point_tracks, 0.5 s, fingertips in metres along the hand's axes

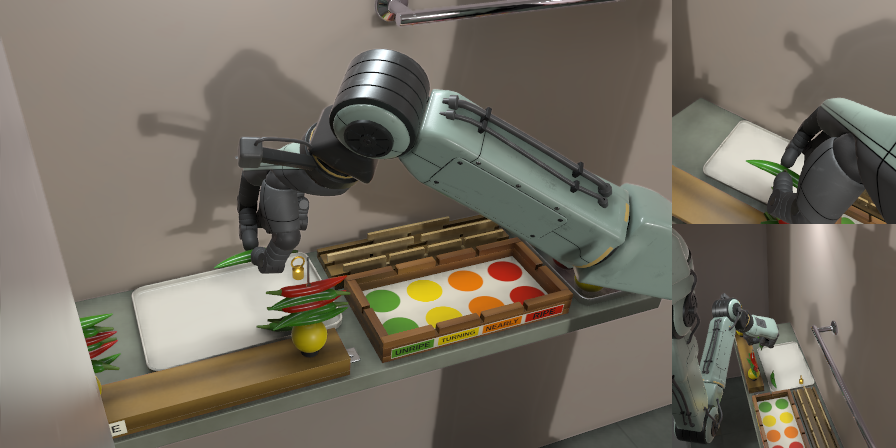R -87 37 742, -26 86 44, -37 -51 78, 1, tips 23 41 129, 24 70 131, 8 54 77, -13 51 69. Camera 1296, 1 -82 -57
0: (280.1, 158.0, 0.690)
1: (258.0, 262.8, 0.734)
2: (252.6, 252.1, 0.751)
3 thumb: (0.023, 0.041, 0.129)
4 index: (0.024, 0.070, 0.131)
5 middle: (0.008, 0.054, 0.077)
6 ring: (-0.013, 0.051, 0.069)

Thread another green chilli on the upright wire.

0: (336.1, 142.6, 0.657)
1: (309.9, 253.0, 0.702)
2: (303.6, 242.7, 0.717)
3 thumb: (0.023, 0.047, 0.126)
4 index: (0.025, 0.064, 0.128)
5 middle: (0.008, 0.054, 0.076)
6 ring: (-0.013, 0.051, 0.068)
